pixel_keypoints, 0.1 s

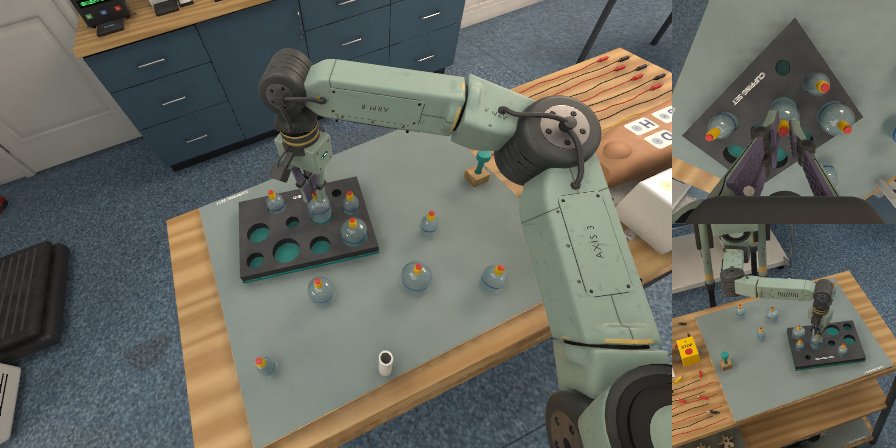R -42 -65 662, 11 56 82, 86 36 -37, 13. Base. Camera 624, -11 -56 -82

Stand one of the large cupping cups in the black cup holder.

R468387501475450497483454504 B500500500
